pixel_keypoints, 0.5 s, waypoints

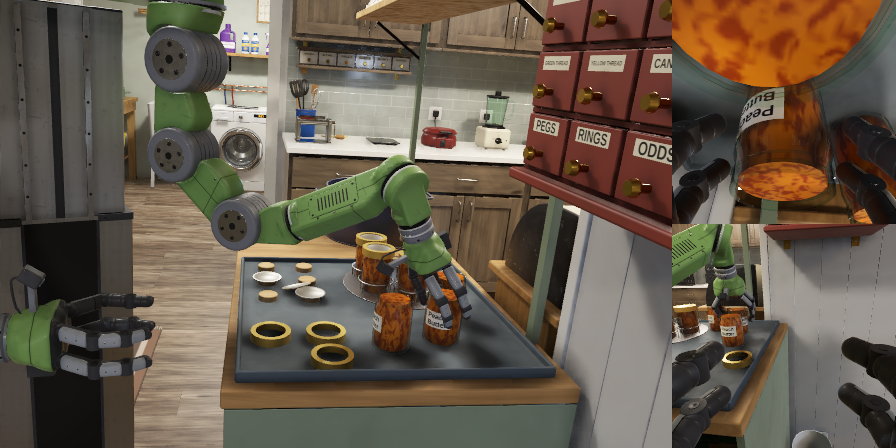R -249 136 723, 96 -1 27, 26 27 -93, 81, tips 18 -49 147, 18 48 146, -18 48 146, -18 -49 147. L 197 149 1035, 36 86 36, -28 -27 92, 80, tips 19 48 146, 18 -48 147, -18 -48 147, -18 48 147. Base. Camera 485, 7 -96 -27

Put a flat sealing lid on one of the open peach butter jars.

R203665500308631503304685497t500500500i500500500m500500500r500500500 L588474498595550494612580485t499501500i500499500m500500500r500500500 B500500500
